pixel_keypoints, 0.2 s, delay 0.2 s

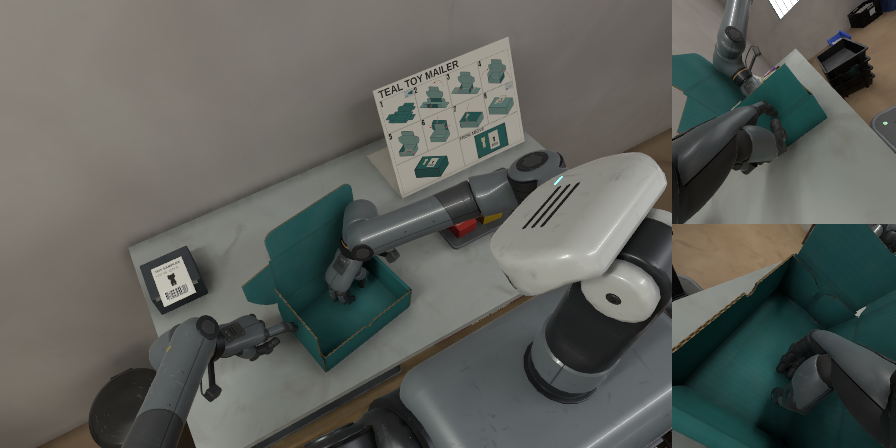R 45 156 1206, 30 41 86, -72 68 -8, 22, tips 16 27 123, 25 65 124, 6 66 124, -13 40 67. L -155 265 1063, 17 51 84, -76 62 -23, 0, tips 34 -82 88, 32 -128 106, 6 -40 65, -13 -37 59. Base. Camera 1074, -7 -61 -79

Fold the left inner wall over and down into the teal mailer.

R504578510528589509511615509t500500500i503532501m500501500r500499500 L404653492419688492427678492t500500500i500498499m500501501r500501501 B500500500
